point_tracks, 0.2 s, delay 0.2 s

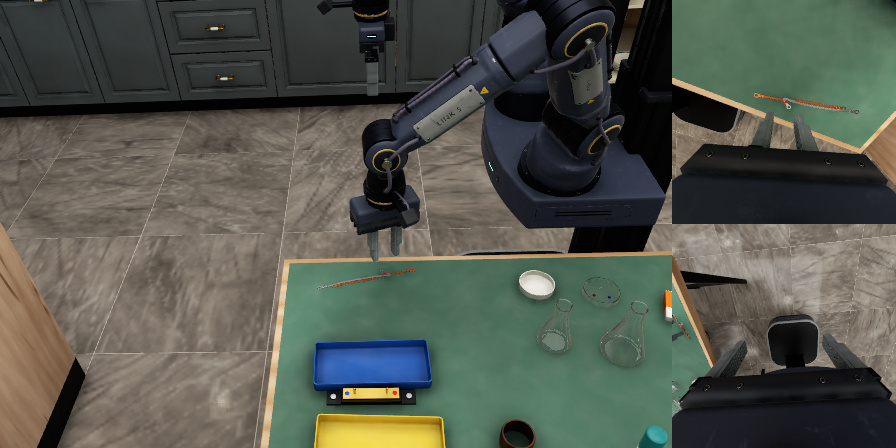R 73 -302 1205, 6 75 66, 2 -66 75, 110. L 88 47 1072, 5 75 66, -96 23 -18, 29. Camera 790, -5 -75 -66
0: (370.0, 15.9, 1.126)
1: (371.7, 89.7, 1.156)
2: (370.3, 59.5, 1.254)
10: (383.5, 197.6, 0.992)
11: (370.8, 252.6, 1.067)
12: (396.3, 246.1, 1.076)

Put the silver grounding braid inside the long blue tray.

0: (370.0, 16.0, 1.126)
1: (371.6, 89.7, 1.156)
2: (370.2, 59.6, 1.254)
10: (383.7, 201.2, 0.998)
11: (370.9, 255.4, 1.073)
12: (396.3, 249.2, 1.081)
